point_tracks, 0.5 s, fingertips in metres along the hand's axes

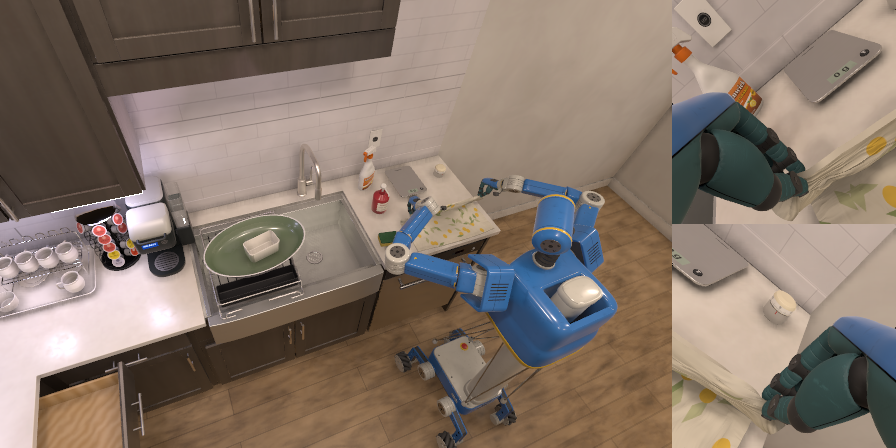R 753 -155 2083, -18 58 80, -36 -79 49, 0, tips 15 40 125, 22 51 126, 4 49 126. L 379 -57 1969, -3 54 84, 36 79 -50, 0, tips 17 -38 125, 22 -52 126, 4 -48 126. Base. Camera 2475, 7 -64 -77
0: (491.4, 177.7, 1.987)
1: (481.1, 194.6, 2.078)
2: (479.0, 191.7, 2.088)
3 thumb: (0.015, 0.040, 0.125)
4 index: (0.022, 0.051, 0.126)
5 middle: (0.004, 0.049, 0.126)
10: (417.2, 196.8, 1.868)
11: (413.2, 212.9, 1.964)
12: (411.4, 209.8, 1.974)
13 thumb: (0.017, -0.038, 0.125)
14 index: (0.022, -0.052, 0.126)
15 middle: (0.004, -0.048, 0.126)
base: (0.000, 0.000, 0.000)

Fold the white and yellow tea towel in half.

0: (501.5, 196.7, 1.962)
1: (488.6, 211.6, 2.056)
2: (486.6, 208.4, 2.064)
3 thumb: (0.020, 0.078, 0.103)
4 index: (0.018, 0.024, 0.111)
5 middle: (0.005, 0.035, 0.118)
10: (424.8, 218.2, 1.838)
11: (420.6, 231.3, 1.941)
12: (418.8, 227.8, 1.950)
13 thumb: (0.021, -0.078, 0.103)
14 index: (0.018, -0.025, 0.111)
15 middle: (0.006, -0.034, 0.117)
